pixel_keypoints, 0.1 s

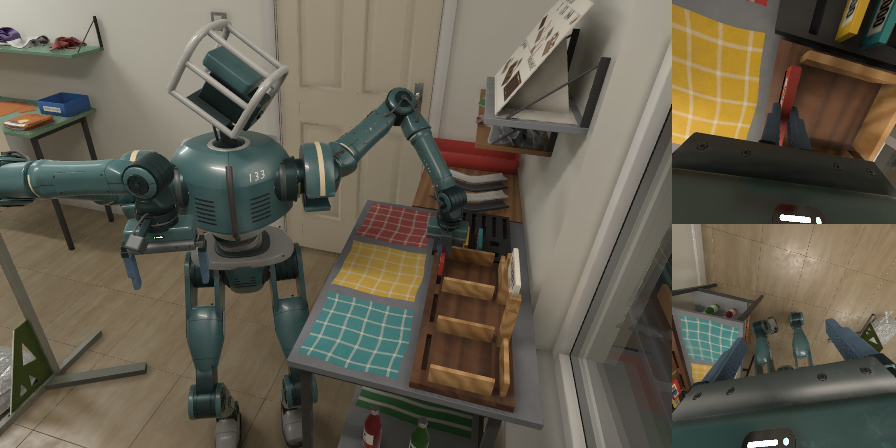R -303 100 835, -2 85 52, -99 7 -15, 110. L 322 87 1360, 4 74 67, 96 16 -23, 11. Base. Camera 1629, 2 -85 -52

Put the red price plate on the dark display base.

R324497500 L610508507608552507601551505 B500500500
